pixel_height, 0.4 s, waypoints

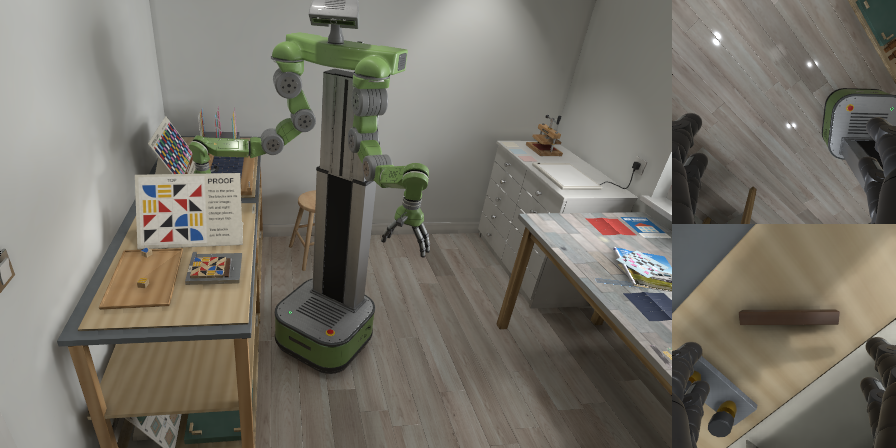R -544 997 1893, 0 100 0, 84 0 -54, 126, tips 18 -74 147, 18 74 146, -18 74 147, -18 -74 147. L 284 850 1346, 0 100 0, -83 0 55, 126, tips 18 74 147, 18 -74 147, -18 -74 147, -18 74 147. Base. Camera 1094, 3 50 86, 100 -5 0

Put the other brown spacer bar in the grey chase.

R208206047500501500500i500499500m500500500r500500500 L404243244
